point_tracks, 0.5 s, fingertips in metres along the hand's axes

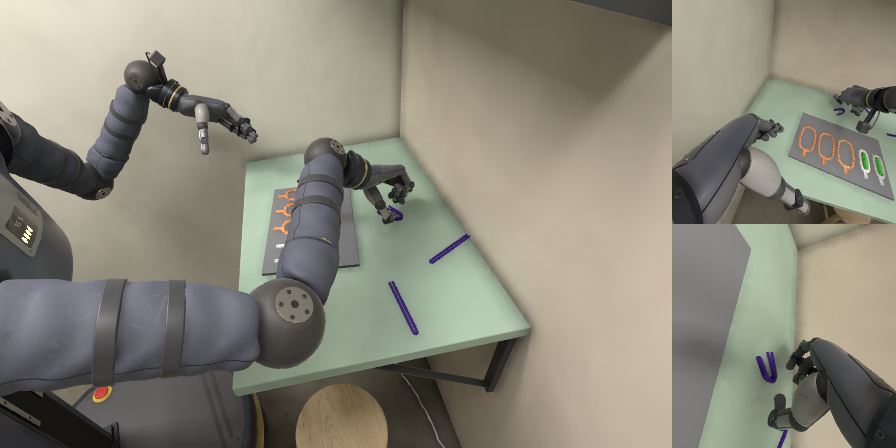R 136 -25 733, 60 75 29, 46 -61 64, 24, tips 17 20 106, 16 74 108, 6 44 74, -10 40 66, -21 39 60. L -242 -187 794, 45 89 0, -78 39 -49, 96, tips 15 12 123, 21 -106 124, 4 -106 125, -13 -107 122, -28 -104 102. Base. Camera 491, -10 -76 -65
0: (367.0, 165.5, 0.698)
1: (396.1, 217.2, 0.718)
2: (403.1, 205.0, 0.747)
3 thumb: (0.017, 0.020, 0.106)
4 index: (0.016, 0.074, 0.108)
5 middle: (0.006, 0.044, 0.074)
6 ring: (-0.010, 0.040, 0.066)
7 little: (-0.021, 0.039, 0.060)
10: (205.1, 94.1, 0.794)
11: (204.4, 148.4, 0.766)
12: (251.7, 134.2, 0.822)
13 thumb: (0.015, 0.012, 0.123)
14 index: (0.021, -0.106, 0.124)
15 middle: (0.004, -0.106, 0.125)
16 ring: (-0.013, -0.107, 0.122)
17 little: (-0.028, -0.104, 0.102)
base: (0.000, 0.000, 0.000)

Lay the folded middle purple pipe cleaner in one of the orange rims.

0: (369.2, 164.3, 0.712)
1: (392.7, 218.2, 0.726)
2: (403.3, 207.5, 0.750)
3 thumb: (0.016, 0.020, 0.107)
4 index: (0.016, 0.073, 0.108)
